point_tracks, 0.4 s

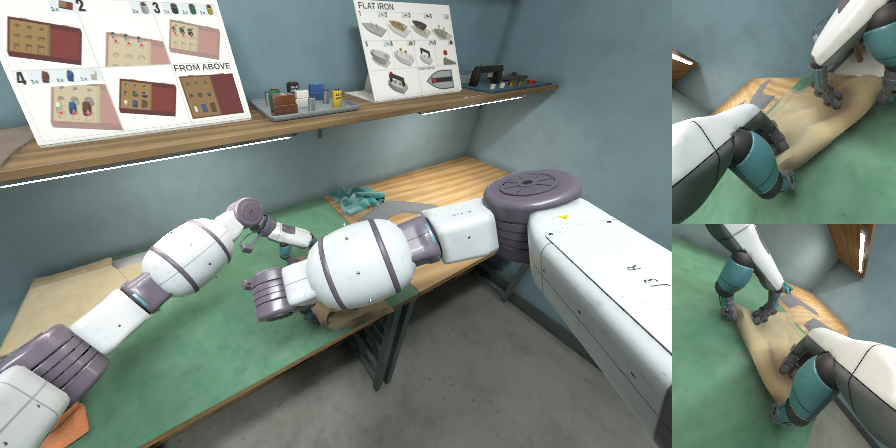R -40 225 693, 12 76 64, 55 -59 59, 52, tips 21 19 154, 30 91 155, 6 92 155. L -104 127 822, 14 75 65, -97 22 -5, 37, tips 22 -33 151, 30 -88 154, 6 -93 153. Base. Head 0 37. Camera 1402, 0 -80 -60
0: (312.6, 277.7, 0.616)
1: (312.5, 315.4, 0.672)
2: (327.8, 294.8, 0.715)
3: (0.021, 0.019, 0.154)
4: (0.030, 0.091, 0.155)
5: (0.006, 0.092, 0.155)
10: (294.3, 235.6, 0.744)
11: (294.6, 264.1, 0.820)
12: (311.7, 260.1, 0.823)
13: (0.022, -0.033, 0.151)
14: (0.030, -0.088, 0.154)
15: (0.006, -0.093, 0.153)
base: (0.000, 0.000, 0.000)
head: (0.000, 0.648)

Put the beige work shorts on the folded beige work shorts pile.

0: (313.7, 277.6, 0.621)
1: (315.8, 312.1, 0.682)
2: (327.0, 297.0, 0.714)
3: (0.022, 0.032, 0.154)
4: (0.030, 0.081, 0.155)
5: (0.006, 0.084, 0.155)
10: (295.8, 235.5, 0.746)
11: (298.8, 263.3, 0.823)
12: (310.0, 260.7, 0.825)
13: (0.022, -0.044, 0.150)
14: (0.030, -0.077, 0.152)
15: (0.006, -0.083, 0.153)
